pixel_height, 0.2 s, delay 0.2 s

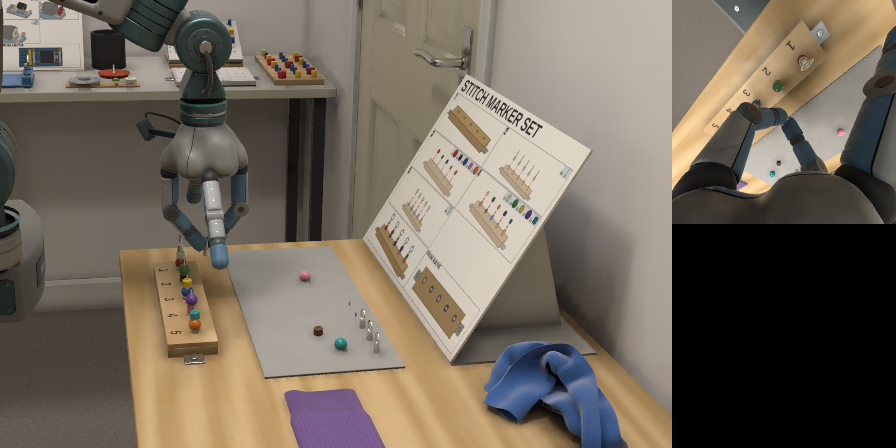R -154 492 1286, 2 100 0, 97 -2 25, 0, tips 0 -8 157, 126 0 136, 0 8 157, -127 0 135. Base. Camera 580, 1 34 94, 100 -4 0

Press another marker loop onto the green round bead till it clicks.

R183238082501502501500t500500500i500500499m500499499r500500500 B500500500
